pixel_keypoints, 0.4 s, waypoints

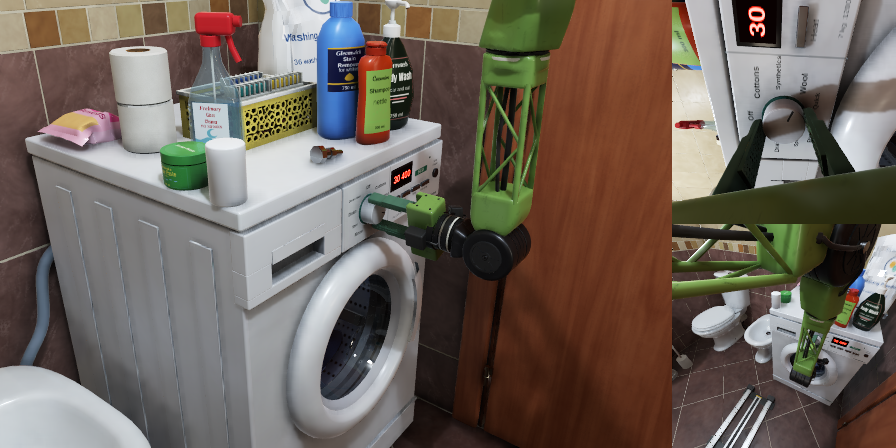R 71 -25 1100, -80 -26 54, 17 77 62, 49. Camera 1188, 1 -91 -42

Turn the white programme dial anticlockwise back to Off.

R593505499529473496544486503
